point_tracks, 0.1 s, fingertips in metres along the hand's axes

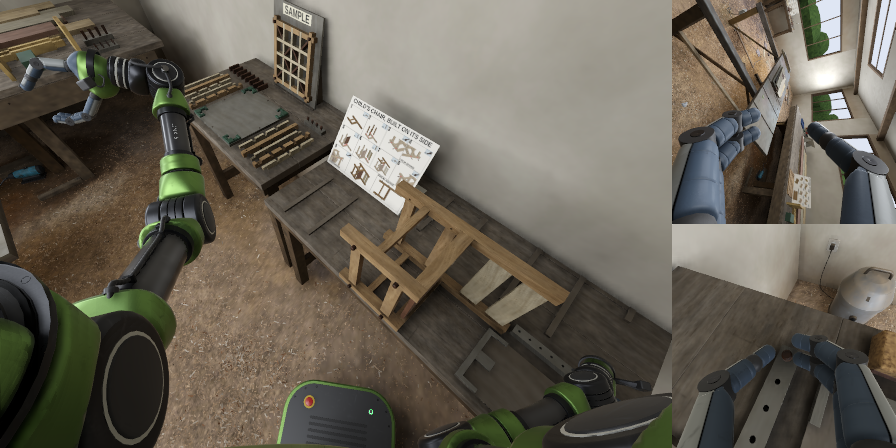R 702 433 723, 67 59 45, -33 78 -54, 18, tips 0 -18 145, 12 17 146, -12 17 146. L -607 -258 591, -87 50 -3, -36 -68 -64, 51, tips 0 35 145, 12 -34 146, -12 -34 147. Base. Head 8 55. Camera 1701, 0 -57 -82
0: (596.6, 375.2, 0.669)
1: (606.9, 383.5, 0.733)
2: (609.8, 399.8, 0.712)
3 thumb: (0.000, -0.018, 0.145)
4 index: (0.012, 0.017, 0.146)
5 middle: (-0.012, 0.017, 0.146)
10: (97.3, 72.7, 0.595)
11: (28.2, 83.3, 0.568)
12: (63.0, 115.8, 0.614)
13 thumb: (0.000, 0.035, 0.145)
14 index: (0.012, -0.034, 0.146)
15 middle: (-0.012, -0.034, 0.147)
base: (0.000, 0.000, 0.000)
head: (0.139, 0.961)

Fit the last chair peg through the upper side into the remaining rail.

0: (593.3, 375.7, 0.677)
1: (603.7, 383.8, 0.741)
2: (606.5, 400.0, 0.721)
10: (97.3, 72.7, 0.595)
11: (28.0, 83.1, 0.568)
12: (63.1, 115.9, 0.614)
13 thumb: (0.000, 0.035, 0.146)
14 index: (0.012, -0.034, 0.147)
